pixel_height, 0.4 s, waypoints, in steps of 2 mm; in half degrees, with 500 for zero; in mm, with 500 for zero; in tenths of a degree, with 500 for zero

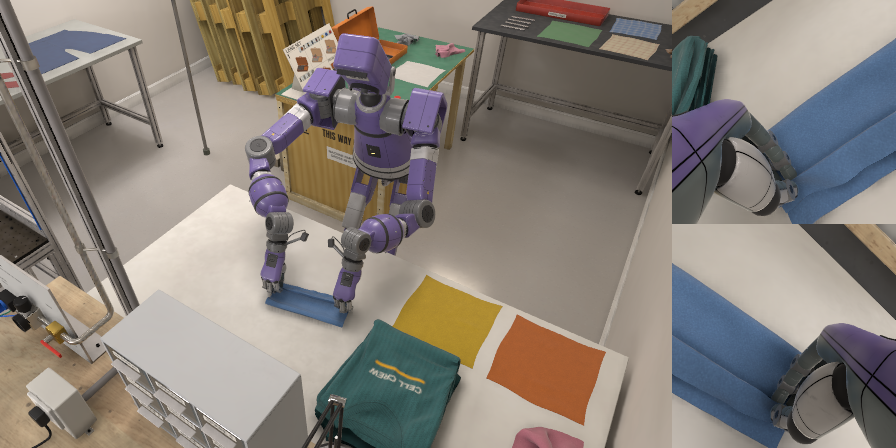R -202 1247 1096, 5 99 14, -34 15 -93, 0, tips 16 43 122, 20 56 124, 4 56 123, -12 54 121. L 3 1246 1022, 5 99 14, 33 -15 93, 0, tips 16 -43 123, 20 -57 125, 4 -57 124, -13 -53 122. Base. Camera 2067, -1 67 75, 100 2 0

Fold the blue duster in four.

R280283410490499503500t500504498i500495498m500500500r500500500 L343300410490500503500t501492497i500506498m500502499 B500500500
